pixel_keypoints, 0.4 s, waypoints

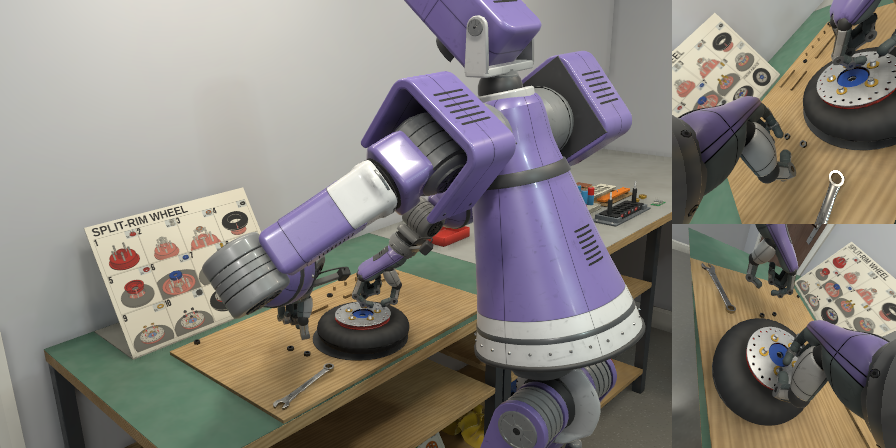R 88 182 1491, 5 95 31, -100 4 4, 6, tips 18 31 106, 19 60 109, 6 44 64, -10 42 57. L -72 223 1393, 5 95 31, 31 28 -91, 12, tips 17 -28 107, 18 -66 108, 7 -44 74, -10 -40 66. Base. Camera 709, -5 -95 -31

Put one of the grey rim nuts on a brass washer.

R556512525564588523549589526t500496500i499507499m500499509r500498508 L465604526471687528467678523t501500500i500500500m500500500r500500499 B500500500
